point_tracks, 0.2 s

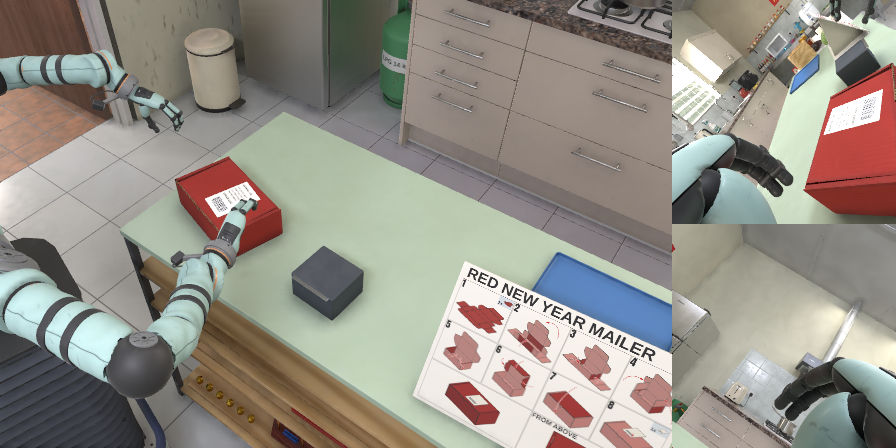R -192 -11 1289, 20 -15 97, 38 -90 -22, 44, tips 13 11 105, 18 67 105, 4 68 105. L -422 -240 1521, 25 71 66, -95 7 29, 44, tips 13 -11 104, 18 -67 105, 4 -68 105. Base. Camera 1102, 1 -70 -71
0: (222.4, 226.4, 1.172)
1: (238.9, 231.4, 1.296)
2: (249.4, 204.0, 1.282)
3: (0.013, 0.011, 0.105)
4: (0.018, 0.067, 0.105)
5: (0.004, 0.068, 0.105)
10: (143.4, 85.3, 1.442)
11: (154.3, 128.1, 1.530)
12: (176.9, 125.1, 1.511)
13: (0.013, -0.011, 0.104)
14: (0.018, -0.067, 0.105)
15: (0.004, -0.068, 0.105)
base: (0.000, 0.000, 0.000)

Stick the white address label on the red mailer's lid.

done
